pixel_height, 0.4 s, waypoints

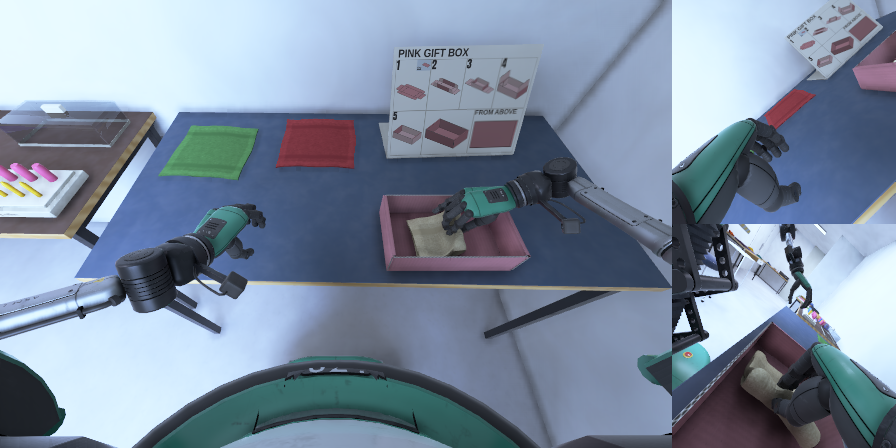R 276 506 325, -36 93 -3, -93 -36 -9, 6, tips 13 30 125, 18 50 125, 3 51 126, -13 48 122, -28 88 109. L -171 451 273, 14 94 31, -25 34 -91, 45, tips 15 -17 124, 21 -77 125, 4 -77 125, -13 -77 122, -27 -79 109. Base. Head 0 52. Camera 566, 0 83 56, 100 0 0

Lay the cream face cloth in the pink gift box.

R458231050501502484494t504525492i501487495m501493496r500499500l500501500 L253236115500500500499t500500500i500500500m500500500r500500500 B500500500
